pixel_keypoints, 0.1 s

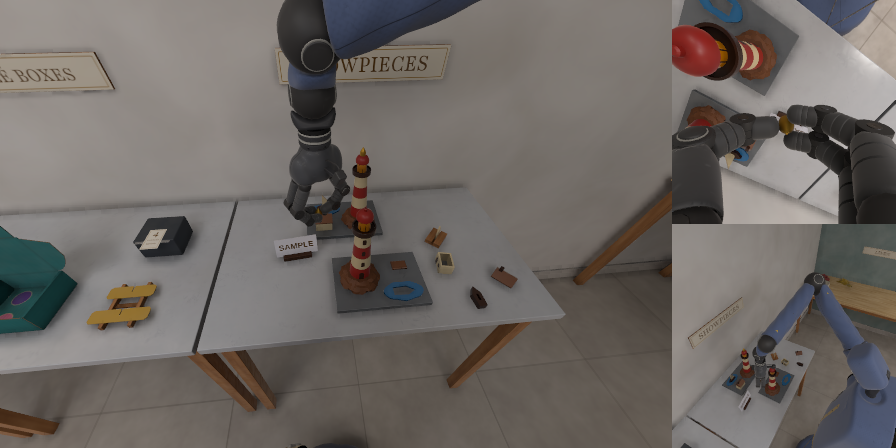R -39 -21 601, 0 72 69, -83 39 -40, 5, tips 0 -16 159, 15 12 160, -15 11 160. Base. Camera 650, 0 -72 -69

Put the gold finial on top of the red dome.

R495391454499462457492465464t500502499i500498499m500499500
